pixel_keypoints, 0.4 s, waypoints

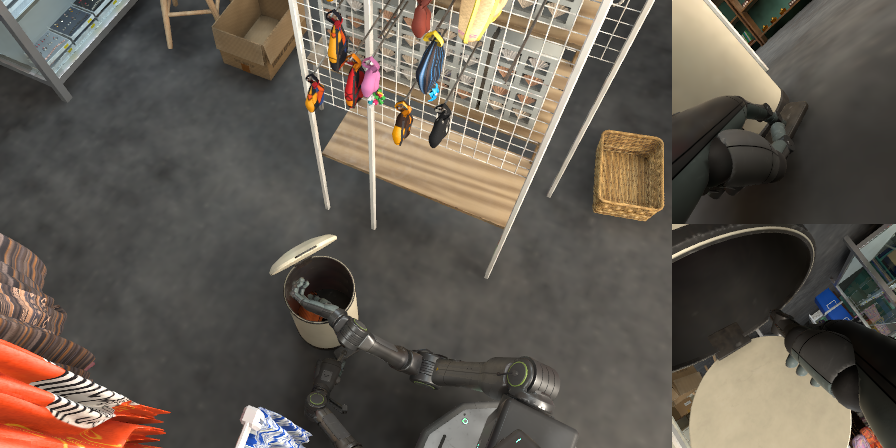R -67 167 1874, -12 -92 38, -88 27 38, 0, tips 77 114 95, 27 96 125, 6 100 132, -16 93 126, -38 82 109. L -1 551 2181, 10 17 98, -26 96 -14, 0, tips 39 -93 113, 34 -131 145, 6 -48 76, -11 -45 70, -26 -45 65. Camera 2194, -7 -45 -89

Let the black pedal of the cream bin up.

R491620476493561454487561455t500500500i500500500m500500500r500500500l500500500 L496721503498723503500715503t500500500i499519505m500500500r500500500l500500501
